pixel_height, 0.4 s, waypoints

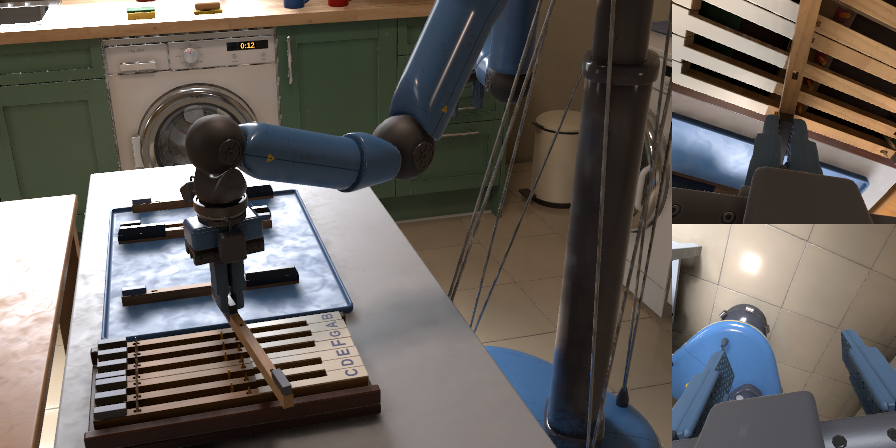R 319 602 1985, 0 100 0, 71 0 70, 94. L -158 552 946, 0 100 0, -91 0 -42, 10. Base. Camera 658, -1 42 91, 100 2 0

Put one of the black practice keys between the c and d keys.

R464106055500499500500 L236306107499549500490 B500500500
